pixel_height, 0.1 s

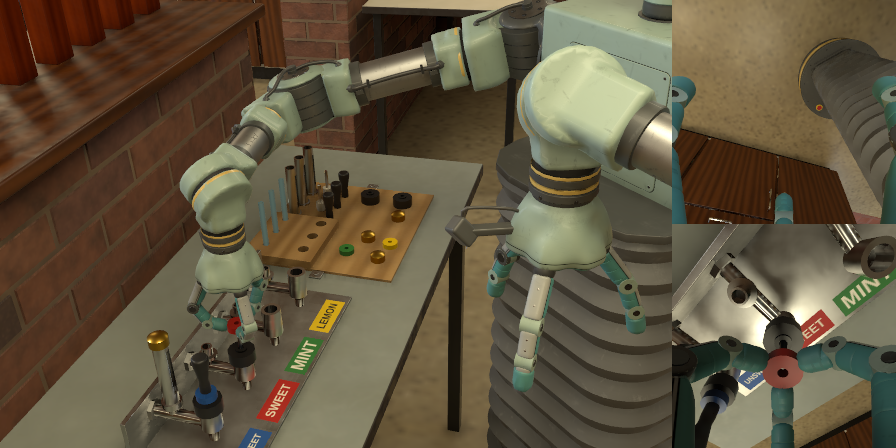R -191 722 933, 0 100 0, 100 0 -5, 25, tips 0 -22 132, 18 9 132, -18 9 132. L 179 496 620, 0 100 0, -50 0 87, 142, tips 0 82 147, 71 -41 147, -71 -41 147. Base. Camera 849, -3 51 86, 100 6 0

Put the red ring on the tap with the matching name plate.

R238334117500500500485t500501499i496498498m503499498 L550324354 B500500500
